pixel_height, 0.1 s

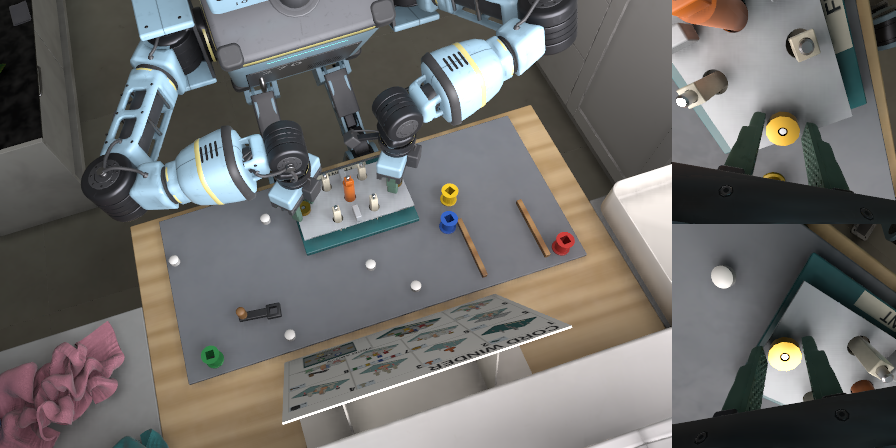R -146 1003 555, 1 100 0, 48 0 88, 35. L 43 1003 614, 0 100 -1, 32 1 95, 37. Base. Camera 1062, -7 89 46, 100 8 0

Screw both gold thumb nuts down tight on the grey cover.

R302206059499472500467 L395178059500473500466
